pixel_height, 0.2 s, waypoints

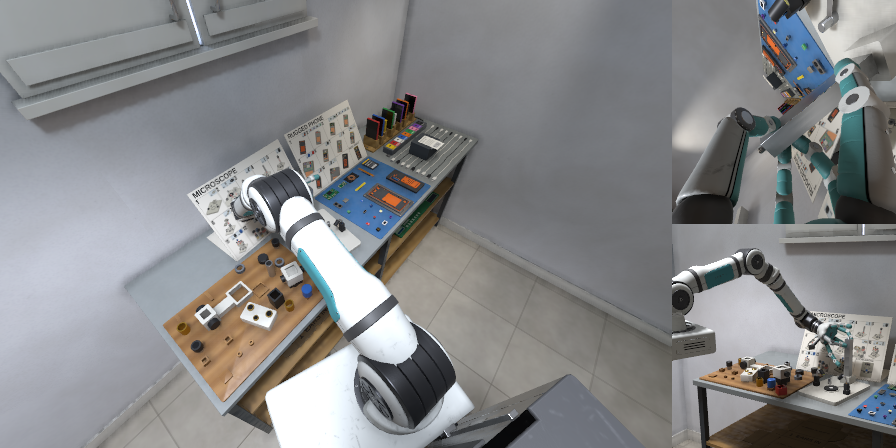R -110 720 778, 72 32 62, -65 -2 76, 21, tips 0 -20 145, 89 -29 145, 10 15 144, -10 15 145, -89 -29 145. Base. Camera 904, 0 75 66, 100 0 0

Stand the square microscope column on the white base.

R304193182500500500498t500536471i501499500m500470482r499470483l499500500 B499500500
